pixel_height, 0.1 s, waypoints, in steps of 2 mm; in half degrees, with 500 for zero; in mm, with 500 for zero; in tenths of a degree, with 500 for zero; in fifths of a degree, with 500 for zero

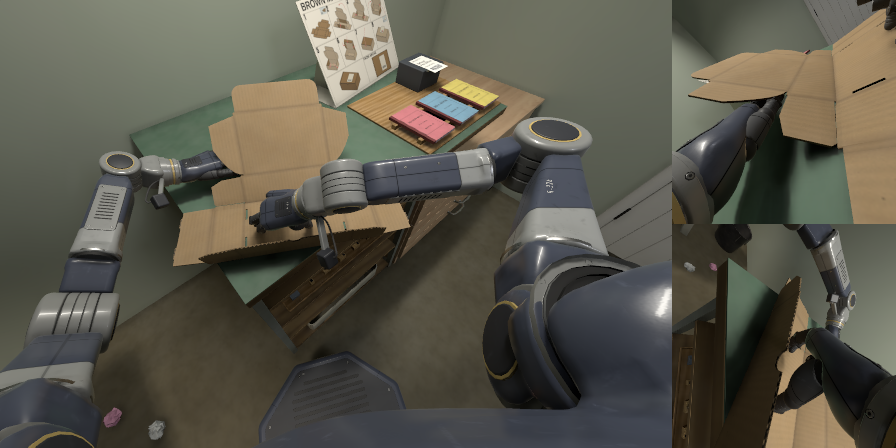R -114 460 321, -6 91 41, -100 -3 -8, 89, tips 13 -6 124, 20 98 125, 6 98 125, -10 40 66, -21 39 59. L -275 493 488, 39 88 26, -74 47 -48, 29, tips 54 -104 75, 26 -143 97, 4 -154 102, -18 -145 97, -39 -121 88. Base. Head -14 54. Camera 1296, 0 81 58, 100 0 0

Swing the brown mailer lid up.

R286228413499500497499t505502501i506500501m500500500r500501499l500500500 L247172416495511506501t503500498i500501501m500501501r500501501l499499498 B500500500 E501500
